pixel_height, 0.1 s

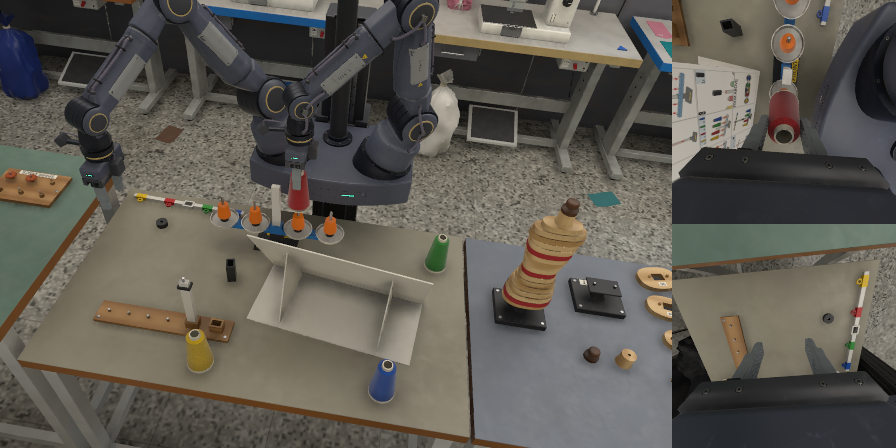R -489 862 944, 0 100 0, 15 0 99, 60. L -41 844 1021, 0 100 0, 15 0 99, 44. Base. Camera 1099, 4 70 71, 100 -6 0

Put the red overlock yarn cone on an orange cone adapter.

R112194236500500500500 L298181242500500500484 B500500500
